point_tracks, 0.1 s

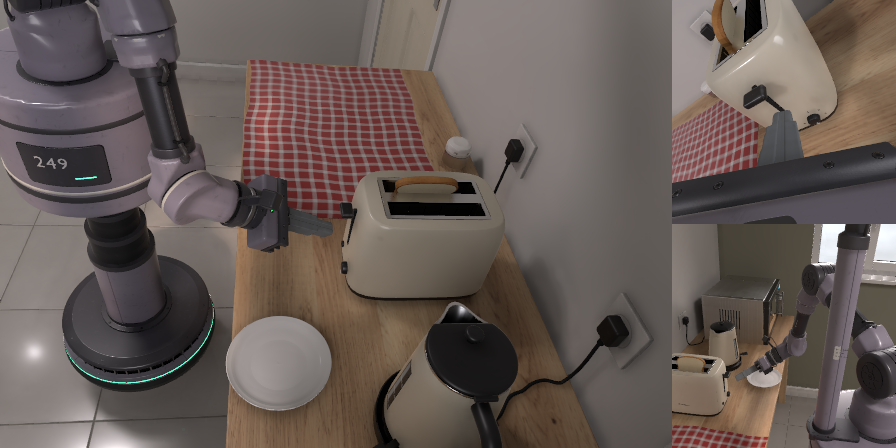R -22 8 879, 72 21 66, 6 93 -36, 0. Camera 764, 12 -70 -71
0: (266.1, 212.3, 0.799)
1: (321.9, 222.5, 0.882)
2: (322.5, 233.4, 0.875)

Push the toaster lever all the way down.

0: (264.5, 180.4, 0.784)
1: (322.5, 198.7, 0.863)
2: (323.4, 208.8, 0.853)
